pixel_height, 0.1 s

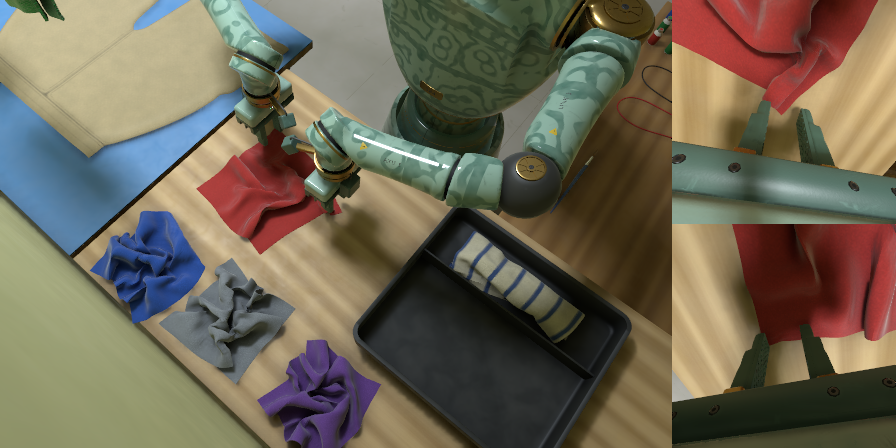R -123 905 612, 2 100 -1, -65 0 -76, 35. L 10 892 453, 1 100 -1, 63 0 77, 30. Base. Camera 933, 1 91 41, 100 -1 0

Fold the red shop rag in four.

R270132026500500500503 L334199041500519500504 B500500500
